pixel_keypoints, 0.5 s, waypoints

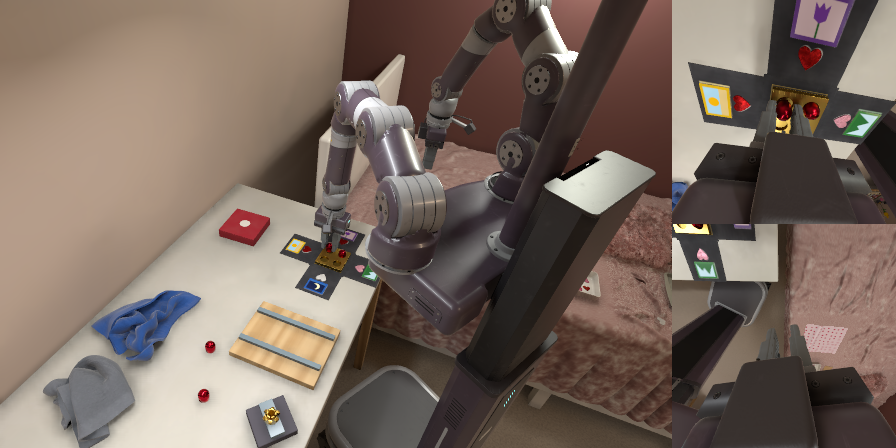R 269 -181 1264, -9 77 63, 17 -61 77, 20. L -18 62 1304, -9 77 63, 92 30 -24, 23. Base. Camera 1676, 9 -77 -63

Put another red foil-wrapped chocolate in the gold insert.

R600351499590411502590403497 L496489507501539506484530508 B500500500
